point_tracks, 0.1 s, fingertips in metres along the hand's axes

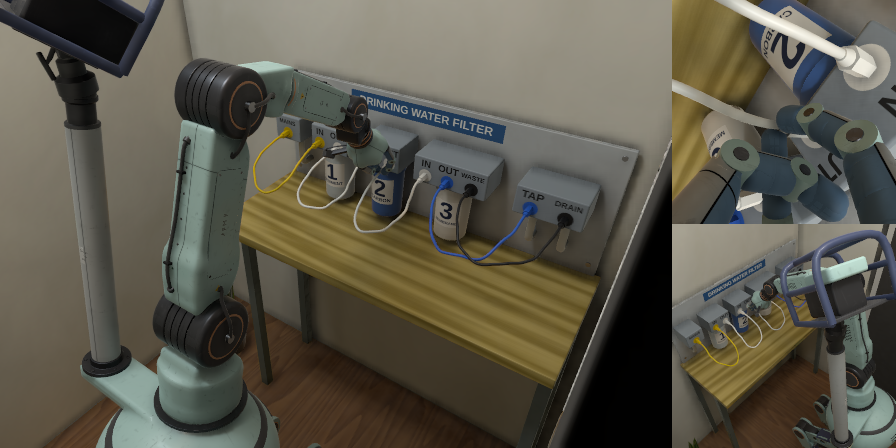R 107 -134 1259, 36 36 86, 44 -88 19, 15, tips 0 28 101, 8 -2 146, -10 -2 147. Base. Camera 821, -1 -81 -58
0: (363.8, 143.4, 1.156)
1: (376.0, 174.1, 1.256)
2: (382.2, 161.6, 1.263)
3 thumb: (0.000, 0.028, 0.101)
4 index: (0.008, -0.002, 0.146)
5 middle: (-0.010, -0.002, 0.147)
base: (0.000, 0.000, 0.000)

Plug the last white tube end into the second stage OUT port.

0: (366.5, 140.9, 1.162)
1: (378.5, 171.5, 1.263)
2: (384.7, 158.8, 1.269)
3 thumb: (0.000, 0.028, 0.102)
4 index: (0.005, 0.011, 0.147)
5 middle: (-0.002, 0.009, 0.144)
